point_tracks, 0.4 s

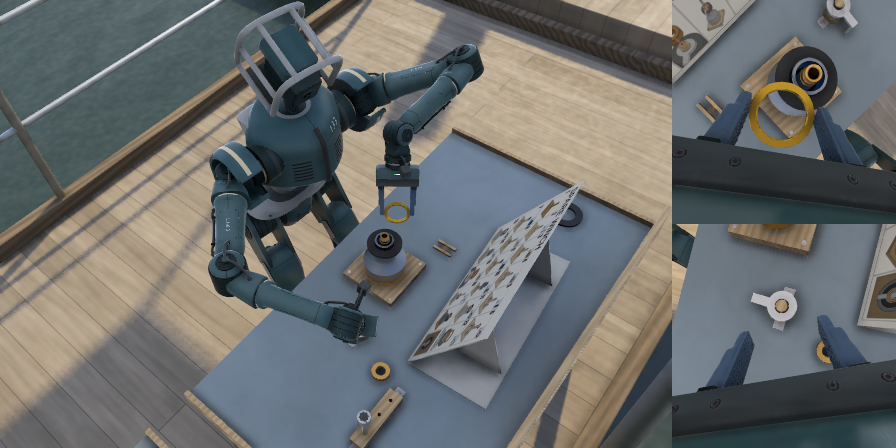R 52 239 1473, 15 16 98, 98 12 -17, 70. L 163 -37 1622, 2 93 37, -99 -1 10, 68. Base. Camera 1458, -7 -62 -78
0: (350.3, 322.2, 1.356)
1: (338.2, 319.3, 1.480)
2: (374.9, 324.8, 1.465)
10: (396.7, 165.8, 1.578)
11: (379.4, 209.0, 1.627)
12: (412.7, 209.4, 1.618)
base: (0.000, 0.000, 0.000)

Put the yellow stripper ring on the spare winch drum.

0: (350.2, 322.3, 1.356)
1: (338.1, 319.4, 1.481)
2: (374.8, 324.9, 1.466)
10: (385.3, 187.0, 1.563)
11: (369.6, 230.0, 1.610)
12: (400.1, 230.6, 1.603)
